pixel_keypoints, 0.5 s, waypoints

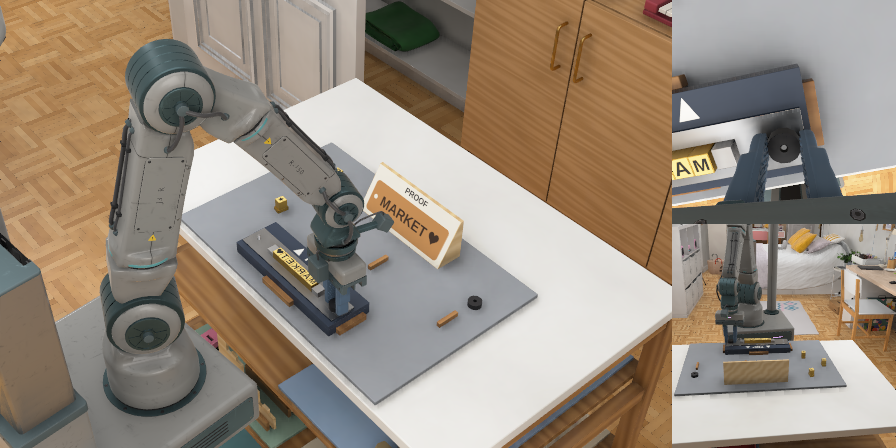R 1 130 1618, 0 75 66, 53 56 -64, 24. Camera 1218, 0 -75 -66

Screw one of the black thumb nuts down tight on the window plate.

R499536500498607496502619504
